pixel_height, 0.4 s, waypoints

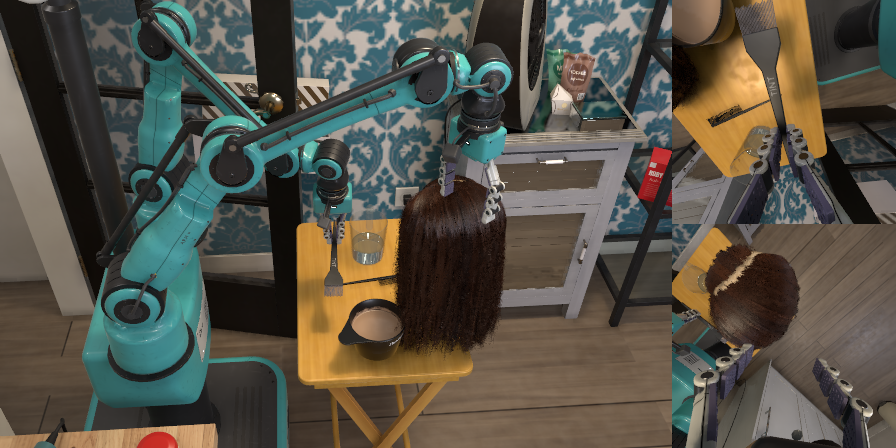R 230 757 955, 0 100 0, 62 0 -79, 87. L -8 1055 1202, 2 98 19, -100 2 1, 9. Camera 1209, 0 65 76, 100 0 0

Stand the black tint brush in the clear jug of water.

R466200452 L355180255558510495491
